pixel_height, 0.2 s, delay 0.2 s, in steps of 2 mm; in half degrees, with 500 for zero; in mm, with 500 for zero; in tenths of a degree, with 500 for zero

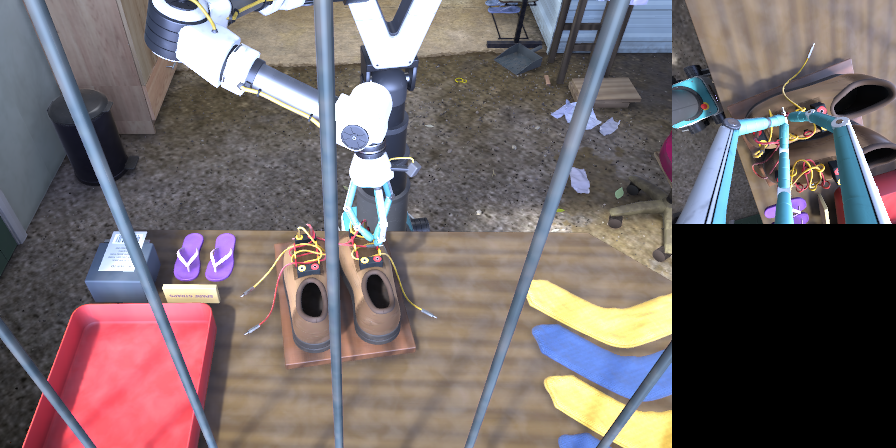R 63 907 833, 6 99 -15, -68 -7 -73, 5, tips 0 -5 199, 12 8 199, -7 4 199. Base. Camera 1835, -1 72 69, 100 2 0

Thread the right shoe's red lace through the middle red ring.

R381236465503472540499t500501500i501500500m501499500 B500500500
